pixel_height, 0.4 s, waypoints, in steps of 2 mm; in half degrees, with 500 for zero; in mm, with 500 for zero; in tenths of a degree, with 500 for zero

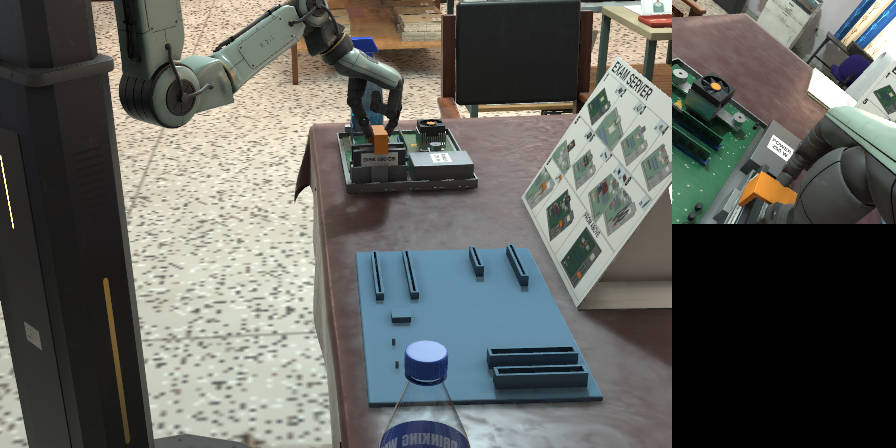R 70 514 1633, 4 100 0, 100 -4 6, 8, tips 19 37 148, 21 74 150, 8 54 76, -13 52 68. Base. Camera 1398, -1 40 92, 100 2 0

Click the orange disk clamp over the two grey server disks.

R378133437500500500492t504537484i508462481m500500500r500500500 B500500500
